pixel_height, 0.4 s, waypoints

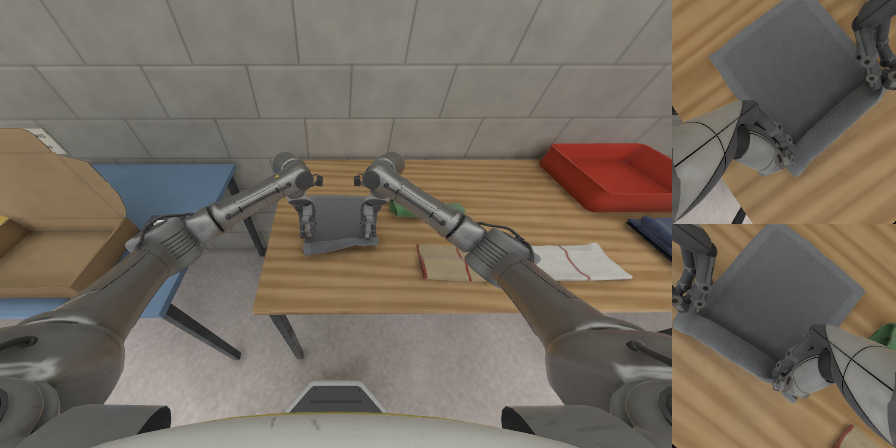R 101 588 465, -8 70 -71, -12 70 70, 0, tips 17 41 136, 26 56 136, 7 58 134, -11 49 129. L -89 590 466, 7 70 -71, -13 -70 -70, 0, tips 18 -47 132, 27 -56 136, 6 -56 135, -11 -54 131. Base. Head 0 49. Camera 643, 0 75 66, 100 0 0

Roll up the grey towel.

R365234055500500500500t505539481i493477489m499493497r500500500 L308234054500500500500t500500500i499502499m500499500r500500500 B500500500
